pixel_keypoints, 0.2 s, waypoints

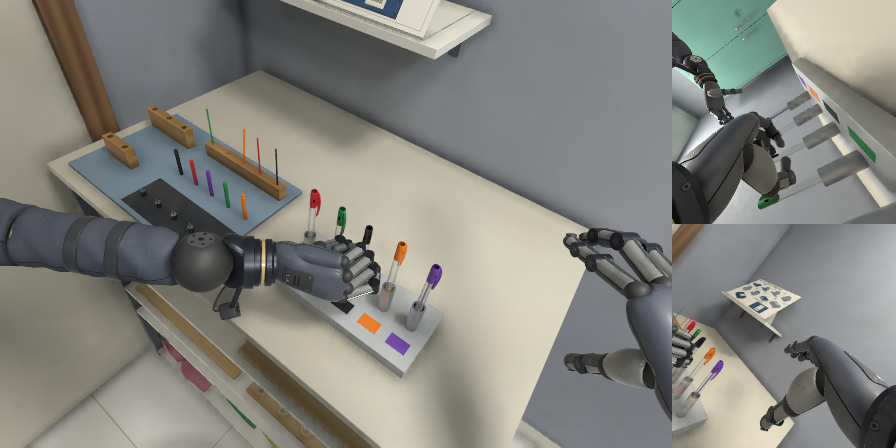R 232 76 385, -10 -6 99, 0 -100 -6, 96, tips 15 -12 123, 21 106 124, 4 106 125, -13 107 122, -28 104 102. L 42 41 572, 69 -38 61, -70 -55 45, 7, tips 17 -31 106, 18 -63 108, 6 -44 74, -9 -40 66, -21 -39 59. Base. Camera 553, 8 -68 -72

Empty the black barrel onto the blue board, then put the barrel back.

R861686500737704500742526500t500500500i500500500m500500500r500500500l500500500 L458612484515538488531558484t500500500i500500500m499500500r500500500l500500500 B500500500
